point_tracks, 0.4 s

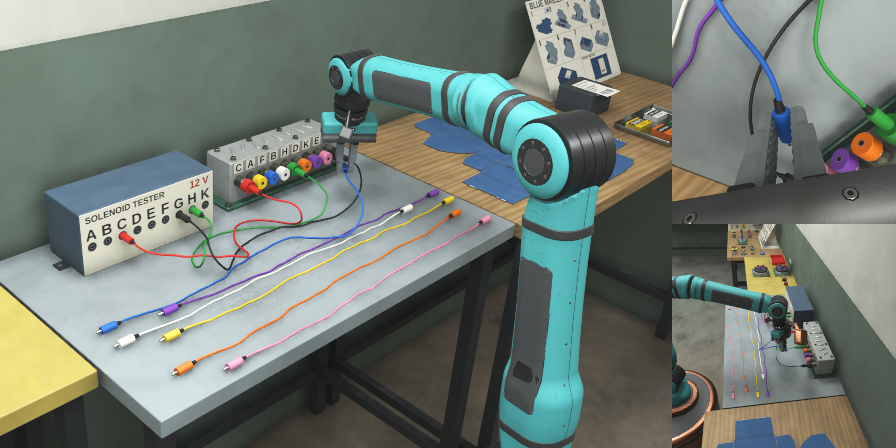R 19 -124 1796, -8 77 63, -99 1 -14, 13. Camera 865, 6 -87 -49
0: (348.9, 116.6, 1.721)
1: (351.6, 164.6, 1.799)
2: (336.4, 164.6, 1.794)

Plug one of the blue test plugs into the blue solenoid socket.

0: (320.1, 120.1, 1.701)
1: (316.8, 168.1, 1.778)
2: (308.2, 169.5, 1.769)
